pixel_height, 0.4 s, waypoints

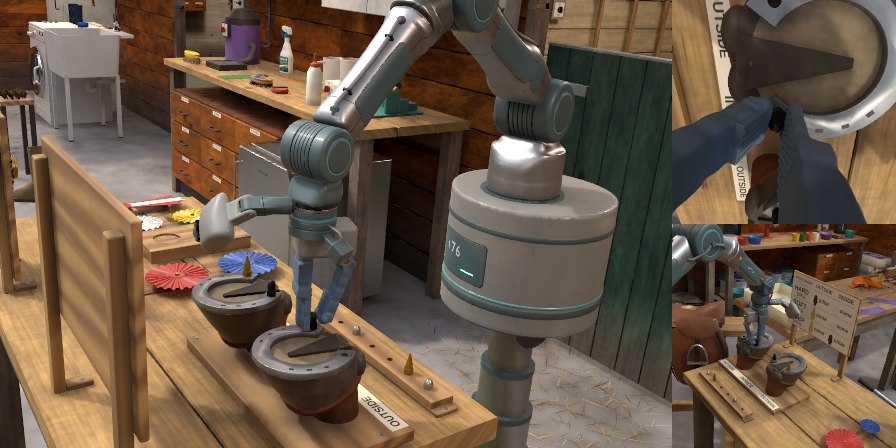R -14 487 955, -1 100 -1, -96 -1 -28, 12. Base. Camera 622, 2 34 94, 100 -5 0

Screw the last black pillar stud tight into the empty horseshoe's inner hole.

R306318134501540499489 B500500500
